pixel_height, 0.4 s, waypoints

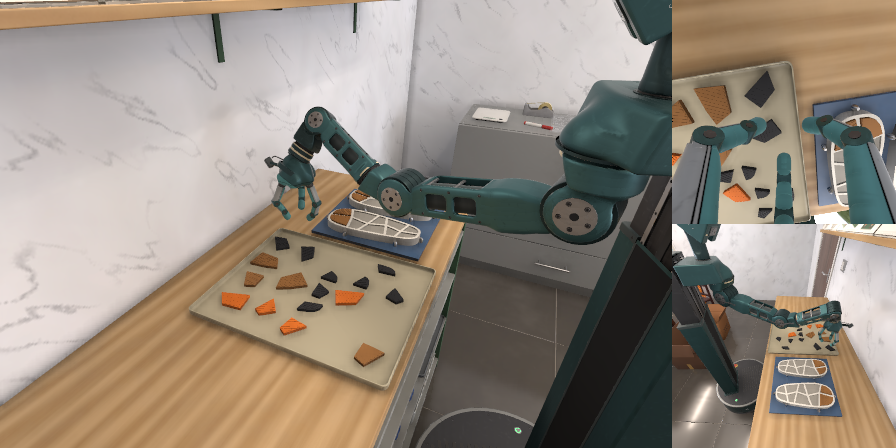R -94 516 924, 2 100 6, 90 -4 43, 50, tips 0 -33 152, 29 17 152, -29 17 153. Base. Camera 622, 0 51 86, 100 -1 0

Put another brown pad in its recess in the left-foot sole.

R259251071492523501500t500500500i500500500m500500500 B500500500
